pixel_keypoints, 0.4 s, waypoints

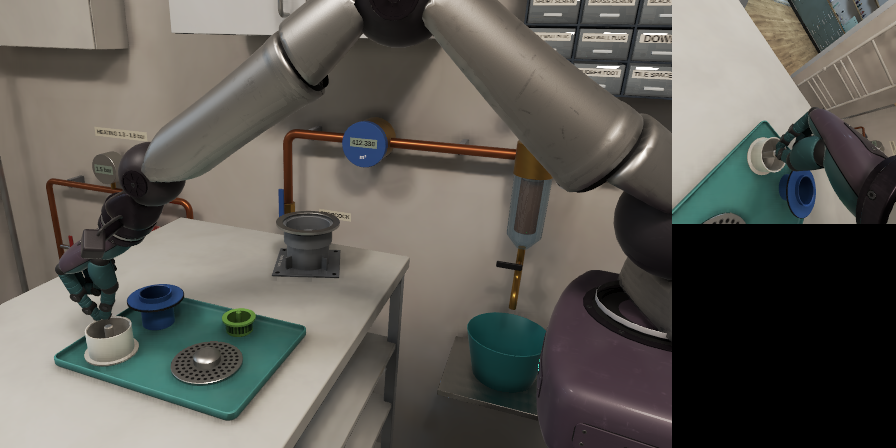R -328 122 721, 2 87 49, -99 -5 14, 0, tips 15 43 124, 18 52 125, 6 44 72, -10 40 64, -21 39 58. Camera 452, 2 -94 -35

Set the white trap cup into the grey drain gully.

R248529524280636522262633523t500487501i497511501m500500503r500500501l500500502
